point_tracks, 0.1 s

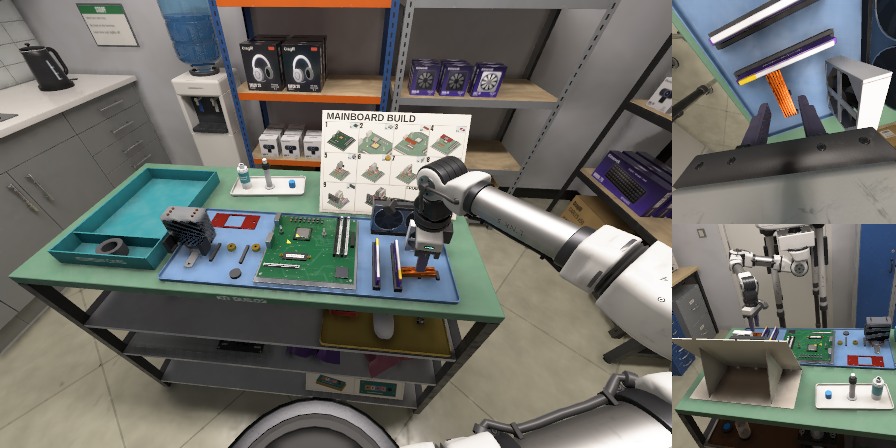R 196 80 607, 7 70 71, 23 -70 67, 39. Base. Head -11 43. Camera 540, 0 -73 -68
0: (429.4, 220.8, 0.522)
1: (419.5, 267.9, 0.587)
2: (419.9, 247.7, 0.627)
base: (0.000, 0.000, 0.000)
head: (-0.197, 0.747)

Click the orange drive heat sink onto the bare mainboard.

0: (427.8, 224.4, 0.536)
1: (421.8, 272.0, 0.595)
2: (417.8, 252.3, 0.638)
